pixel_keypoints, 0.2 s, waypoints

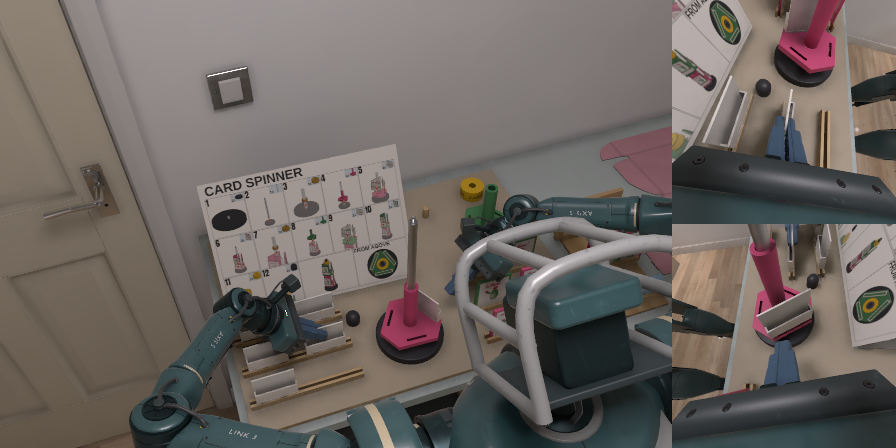R 234 128 1362, -57 74 35, -46 -65 61, 0. L -33 215 1351, 71 30 63, 29 69 -66, 2. Base. Camera 1202, -6 -69 -73

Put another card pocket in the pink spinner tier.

R667543488625610486619596490 L436640500484664502481655499
